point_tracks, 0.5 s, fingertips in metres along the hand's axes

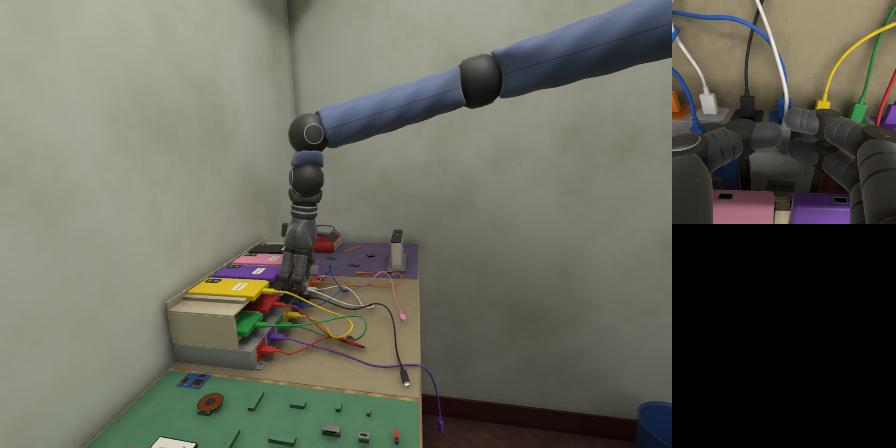R -91 153 800, -10 96 25, -22 22 -95, 2, tips 0 -13 159, 15 10 162, -15 14 162. Base. Camera 1200, -5 -97 -23
0: (301.0, 238.8, 0.770)
1: (298.9, 284.1, 0.811)
2: (295.9, 287.8, 0.790)
3 thumb: (0.000, -0.013, 0.159)
4 index: (0.015, 0.010, 0.162)
5 middle: (-0.015, 0.014, 0.162)
base: (0.000, 0.000, 0.000)

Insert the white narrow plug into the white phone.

0: (301.3, 239.3, 0.770)
1: (299.0, 284.7, 0.810)
2: (296.2, 288.1, 0.791)
3 thumb: (0.000, 0.006, 0.146)
4 index: (0.015, -0.007, 0.151)
5 middle: (-0.015, -0.004, 0.151)
